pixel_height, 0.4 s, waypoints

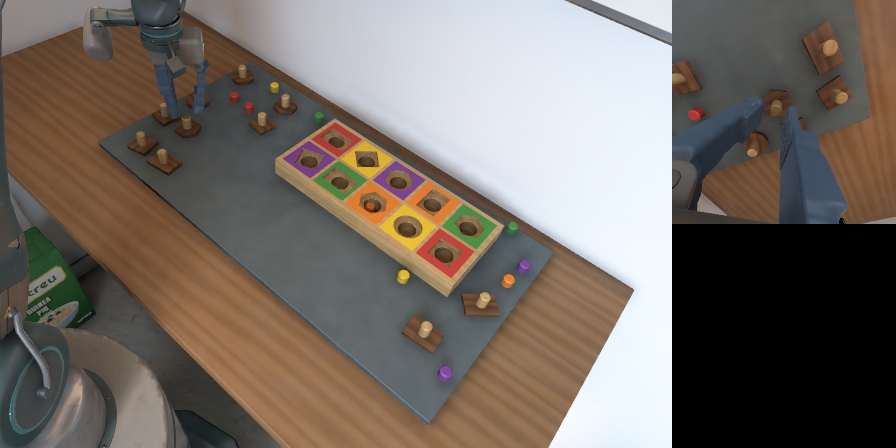R -238 595 729, 0 100 -1, -99 0 -16, 26. Base. Camera 659, 7 78 63, 100 -9 0

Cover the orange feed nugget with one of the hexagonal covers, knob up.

R182120036 B500500500
